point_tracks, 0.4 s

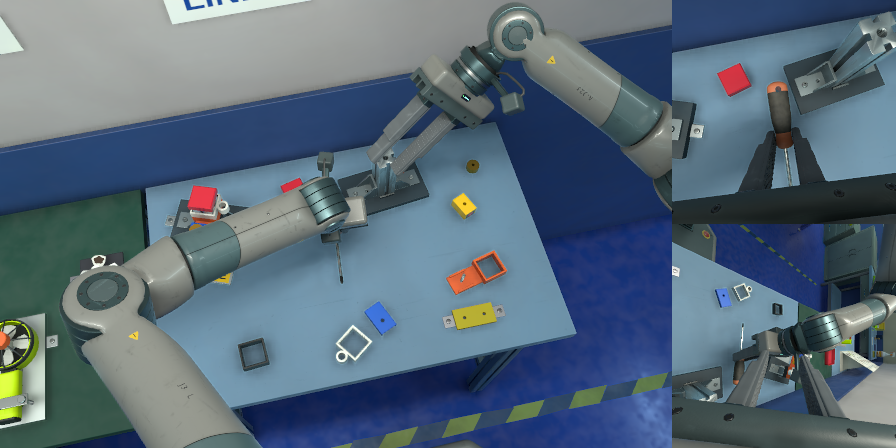R 81 -100 964, -64 64 42, -70 -27 -66, 47. L -2 7 1188, 8 14 99, 99 -15 -6, 25. Base. Camera 1123, -3 -43 -90
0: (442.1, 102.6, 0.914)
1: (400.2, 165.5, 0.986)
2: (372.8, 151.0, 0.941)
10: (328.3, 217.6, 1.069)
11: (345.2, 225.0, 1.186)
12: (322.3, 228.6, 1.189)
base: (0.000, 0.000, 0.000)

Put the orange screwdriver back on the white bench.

0: (442.2, 102.6, 0.914)
1: (400.3, 165.5, 0.986)
2: (372.9, 151.0, 0.941)
10: (336.4, 219.1, 1.094)
11: (338.1, 231.1, 1.212)
12: (328.1, 234.0, 1.210)
